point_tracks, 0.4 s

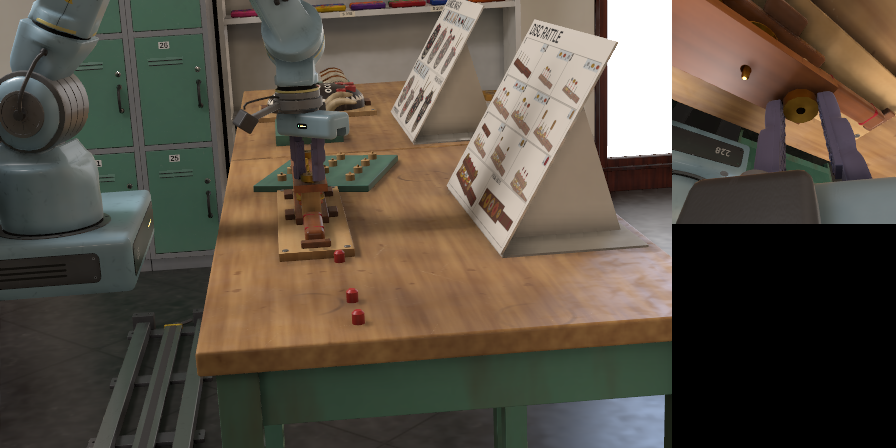R -48 -77 1615, 6 97 24, 76 11 -63, 25. Base. Camera 405, -6 -97 -25
0: (296.0, 86.5, 1.586)
1: (290.1, 168.2, 1.630)
2: (313.2, 170.8, 1.601)
base: (0.000, 0.000, 0.000)

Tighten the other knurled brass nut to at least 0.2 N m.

0: (303.7, 86.4, 1.591)
1: (309.8, 167.8, 1.630)
2: (308.3, 170.6, 1.610)
